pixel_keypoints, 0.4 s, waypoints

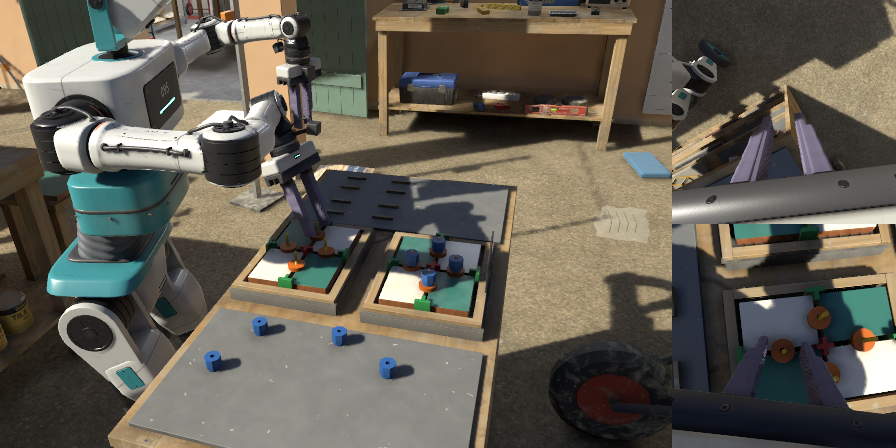R -41 3 1225, 36 90 25, -55 42 -72, 44. L -92 -285 1629, 5 88 48, 63 -40 66, 29. Camera 659, -4 -87 -48

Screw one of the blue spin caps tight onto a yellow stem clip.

R443406431471477449464496444 L463283500472343500461351500
